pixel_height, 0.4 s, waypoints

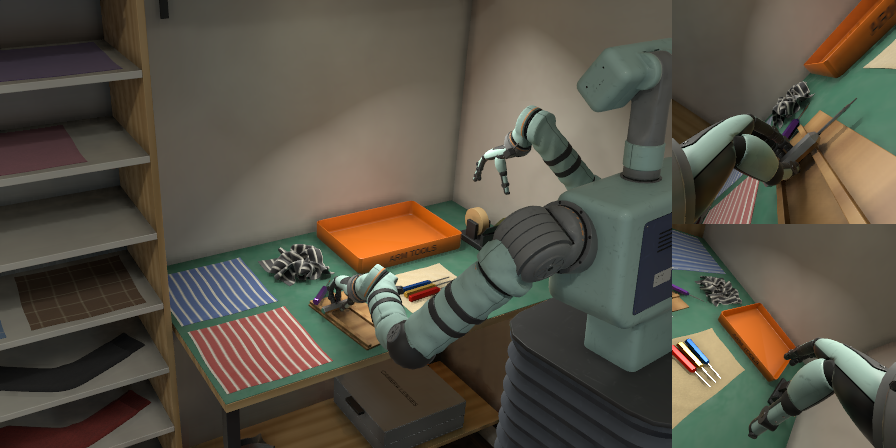R 397 724 1712, 0 100 0, -59 0 81, 81, tips 13 -10 103, 18 89 104, 3 90 105. L 32 986 1567, -21 94 28, 56 34 -75, 11, tips 13 -28 104, 18 -51 105, 4 -52 105. Base. Camera 1013, 1 44 90, 100 -2 0

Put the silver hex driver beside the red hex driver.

R490183289 L340293056499500499489t501484495i499511496m500506498
